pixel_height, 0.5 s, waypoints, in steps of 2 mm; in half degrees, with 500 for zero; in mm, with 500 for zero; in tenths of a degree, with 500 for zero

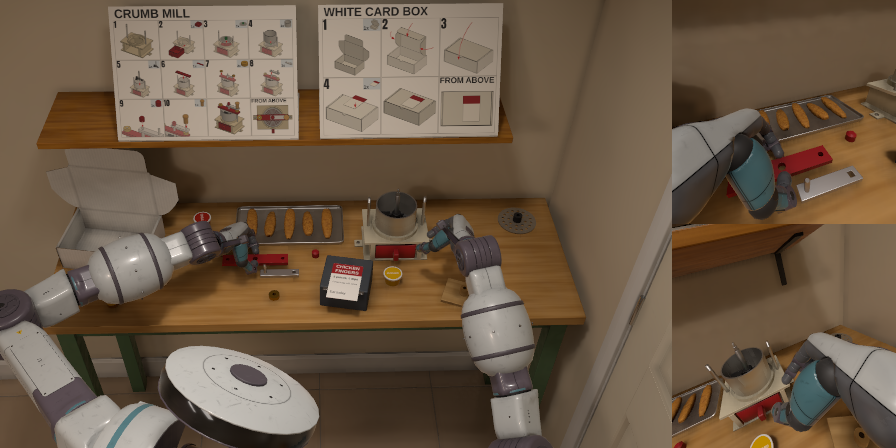R 239 1332 1336, -59 71 39, 55 1 83, 19, tips 21 30 153, 22 85 155, 9 54 93. L -203 1449 1377, 43 90 4, 3 3 -100, 14, tips 24 -33 134, 26 -80 136, 9 -55 82. Base. Camera 2303, 0 69 72, 100 -1 0

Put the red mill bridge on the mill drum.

R427239486500500500499i500500500m500501500 L284238464500500500486t500496498i501505498m500499497 B500500500
